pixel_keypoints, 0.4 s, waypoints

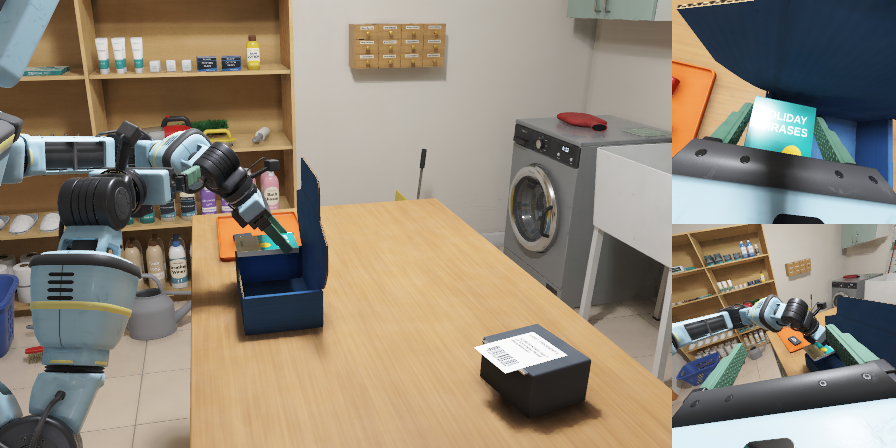R -286 -82 990, 11 -27 96, 99 2 -11, 110. L -111 31 1281, 60 70 39, 21 33 -92, 84. Base. Camera 573, 0 -94 -34

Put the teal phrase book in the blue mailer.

R291447500 L413480435456559438449532436 B500500500
